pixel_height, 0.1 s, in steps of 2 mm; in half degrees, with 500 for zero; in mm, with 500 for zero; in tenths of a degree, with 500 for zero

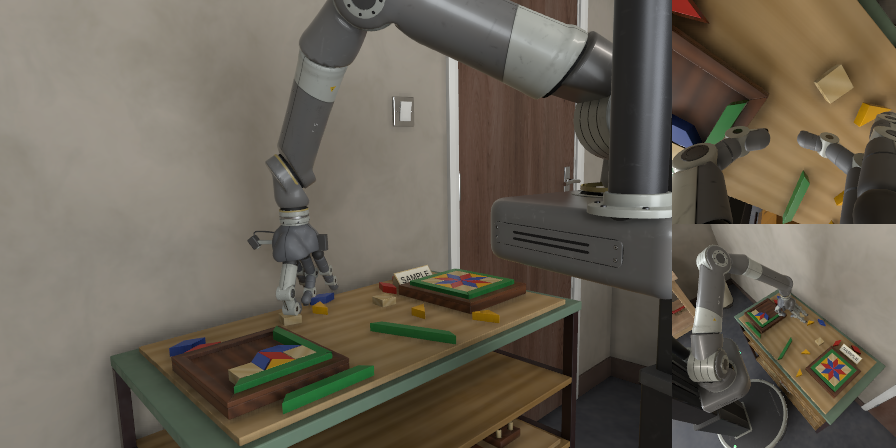R -85 309 978, 2 100 3, 31 -4 95, 33, tips 0 -29 158, 30 120 161, 0 27 161, -30 122 159. Base. Camera 1182, -1 14 99, 100 5 0

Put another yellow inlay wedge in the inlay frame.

R306299437499537501501t500500500i500504496m500500500r500503497 B500500500
